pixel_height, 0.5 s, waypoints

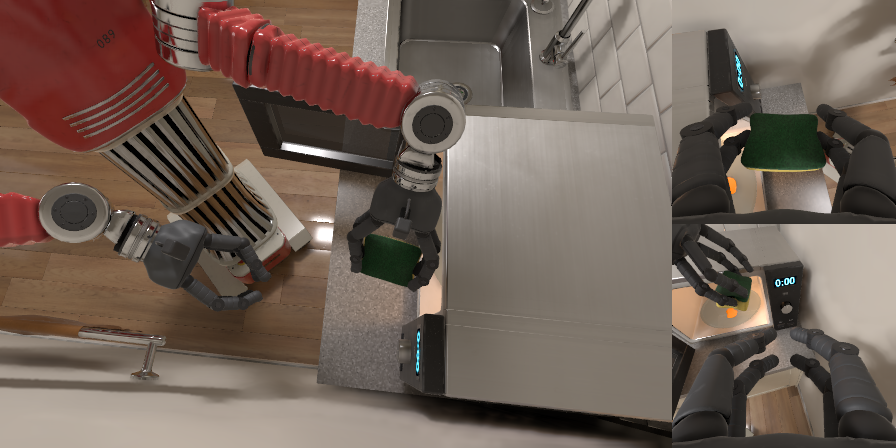R -145 543 95, 80 53 -28, -34 0 -94, 14, tips 18 -15 146, 18 15 146, -18 15 147, -18 -15 146. L 54 566 125, -19 79 -59, -95 0 31, 72, tips 18 44 147, 18 -44 147, -18 -44 146, -18 44 146. Camera 867, -4 94 33, 100 4 0

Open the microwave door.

R253283325500500500501t500500500i500500500m500501500r500500500 L383280189488488503500t500500500i500500500m500507500r500494500
